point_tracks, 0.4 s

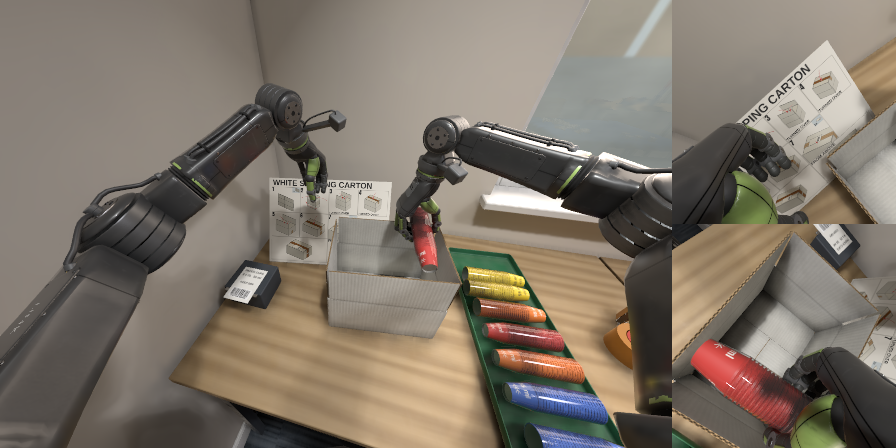R 215 18 544, 51 72 48, -86 35 38, 41, tips 15 24 124, 21 81 125, 4 80 125, -13 80 121, -28 84 109. L -48 -81 572, 5 88 47, -27 46 -85, 46, tips 15 -16 124, 21 -77 125, 4 -77 125, -13 -78 122, -27 -80 109. Base. Head -5 38. Camera 617, 0 -79 -62
0: (406.1, 191.7, 0.486)
1: (436.6, 226.0, 0.532)
2: (411.2, 234.5, 0.556)
3: (0.015, 0.024, 0.124)
4: (0.021, 0.081, 0.125)
5: (0.004, 0.080, 0.125)
6: (-0.013, 0.080, 0.121)
7: (-0.028, 0.084, 0.109)
10: (311.6, 141.9, 0.516)
11: (311.6, 195.9, 0.544)
12: (320.4, 187.1, 0.600)
13: (0.015, -0.016, 0.124)
14: (0.021, -0.077, 0.125)
15: (0.004, -0.077, 0.125)
16: (-0.013, -0.078, 0.122)
17: (-0.027, -0.080, 0.109)
base: (0.000, 0.000, 0.000)
head: (-0.082, 0.659)

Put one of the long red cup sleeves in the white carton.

0: (400.3, 223.3, 0.540)
1: (425.6, 253.4, 0.588)
2: (408.3, 258.2, 0.606)
3: (0.016, 0.034, 0.122)
4: (0.021, 0.074, 0.125)
5: (0.004, 0.078, 0.125)
6: (-0.013, 0.079, 0.121)
7: (-0.028, 0.083, 0.109)
10: (311.7, 141.8, 0.517)
11: (311.7, 195.8, 0.545)
12: (320.5, 187.0, 0.600)
14: (0.021, -0.078, 0.126)
15: (0.004, -0.077, 0.126)
head: (-0.083, 0.659)
